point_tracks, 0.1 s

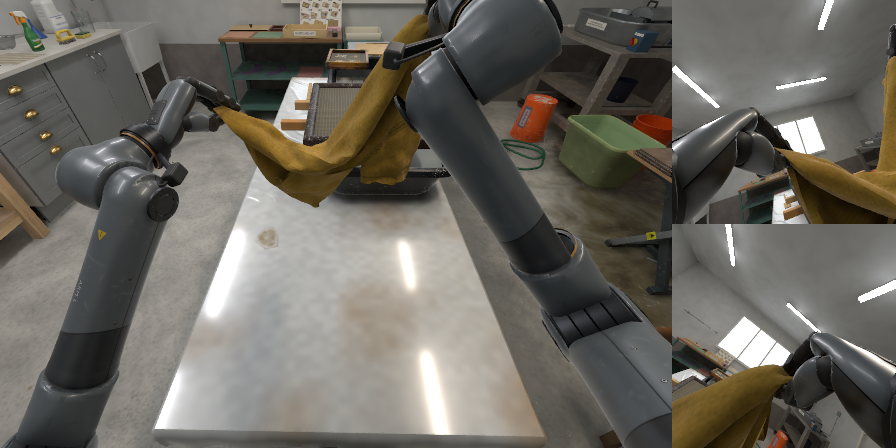R 140 -286 439, 6 -14 99, 3 -99 -14, 0, tips 15 35 123, 24 50 125, 6 52 127, -13 48 121. L -180 -189 518, 52 -17 84, 3 98 18, 0, tips 16 -44 123, 24 -55 126, 6 -45 124, -13 -47 121. Base. Head 0 42. Camera 1422, 0 -74 -67
0: (462.5, -33.9, 0.320)
1: (432.1, 31.3, 0.440)
2: (433.2, 16.2, 0.437)
3: (0.015, 0.035, 0.123)
4: (0.024, 0.050, 0.125)
5: (0.006, 0.052, 0.127)
6: (-0.013, 0.048, 0.121)
10: (157.4, 99.4, 0.418)
11: (229.2, 117.5, 0.520)
12: (228.2, 105.1, 0.516)
13: (0.016, -0.044, 0.123)
14: (0.024, -0.055, 0.126)
15: (0.006, -0.045, 0.124)
16: (-0.013, -0.047, 0.121)
base: (0.000, 0.000, 0.000)
head: (0.001, 0.734)

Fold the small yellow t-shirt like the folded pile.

0: (475.9, -25.9, 0.323)
1: (439.3, 37.4, 0.443)
2: (440.3, 22.5, 0.441)
3: (0.022, 0.074, 0.103)
4: (0.022, 0.026, 0.112)
5: (0.006, 0.036, 0.117)
6: (-0.012, 0.048, 0.121)
10: (154.4, 74.0, 0.391)
11: (223.9, 101.8, 0.501)
12: (223.3, 88.8, 0.498)
13: (0.023, -0.080, 0.102)
14: (0.022, -0.028, 0.114)
15: (0.006, -0.036, 0.118)
16: (-0.012, -0.047, 0.121)
